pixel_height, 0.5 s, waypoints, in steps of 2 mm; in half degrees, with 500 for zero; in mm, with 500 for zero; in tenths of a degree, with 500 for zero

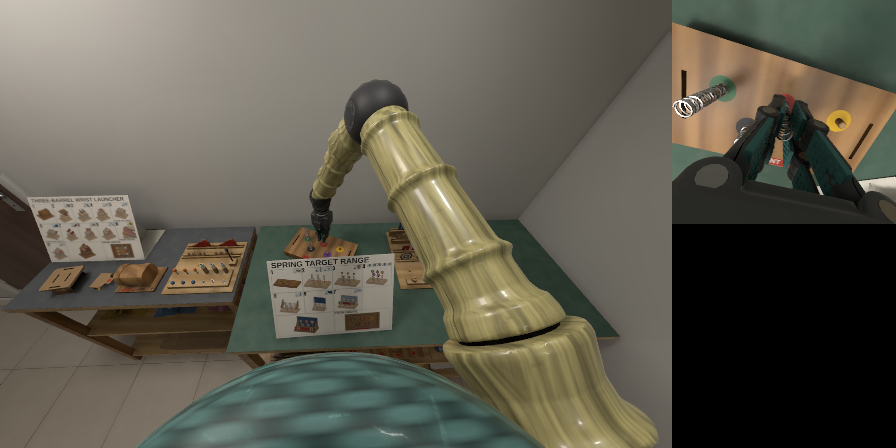R -59 773 687, 0 100 0, 92 0 -39, 10. Base. Camera 1665, 0 71 70, 100 0 0

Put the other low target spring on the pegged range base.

R322234448500498500524 B500500500
